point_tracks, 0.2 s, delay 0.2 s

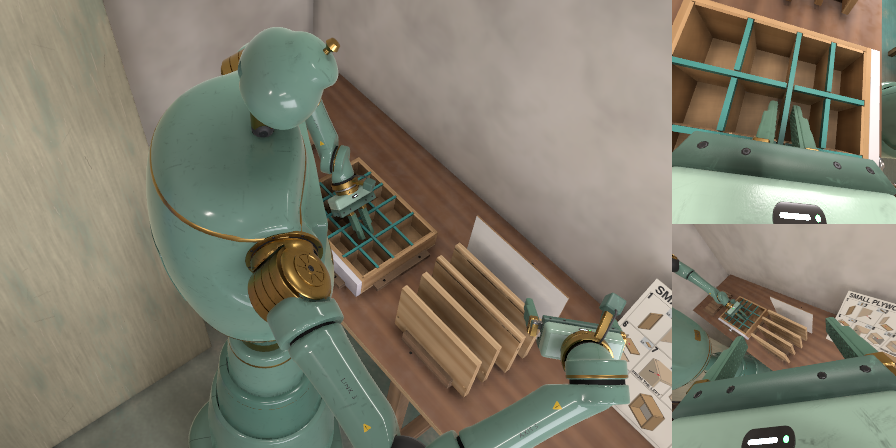R 367 141 1162, 11 -32 94, 99 16 -6, 110. L 76 21 1900, 37 88 30, -79 47 -40, 19. Base. Camera 1566, 4 -60 -80
0: (582.1, 348.6, 1.050)
1: (525.3, 305.3, 1.166)
2: (607.7, 318.8, 1.159)
10: (347.2, 189.8, 1.864)
11: (358.4, 234.7, 1.893)
12: (370.0, 227.5, 1.908)
base: (0.000, 0.000, 0.000)

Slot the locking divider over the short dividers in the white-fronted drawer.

0: (582.0, 348.5, 1.050)
1: (525.3, 305.2, 1.166)
2: (607.7, 318.7, 1.159)
10: (347.4, 188.7, 1.861)
11: (358.1, 234.0, 1.889)
12: (370.7, 226.2, 1.906)
